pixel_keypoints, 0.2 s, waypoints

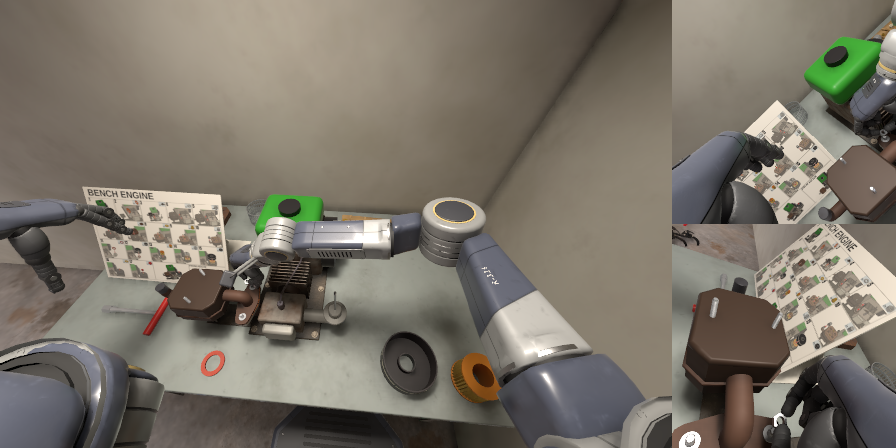R -227 150 587, -10 77 63, -83 -41 38, 2, tips 18 34 106, 18 58 108, 7 43 68, -10 41 61, -21 40 55. L -410 51 377, 0 68 73, -25 71 -66, 96, tips 15 12 123, 21 -106 124, 4 -106 125, -13 -107 122, -28 -104 102. Base. Head 5 47. Camera 674, 0 -68 -73

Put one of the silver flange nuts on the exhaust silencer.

R405536503415586505411582500t500502499i500497498m500500500l500500500 L185463500221589501288507500 B500500500
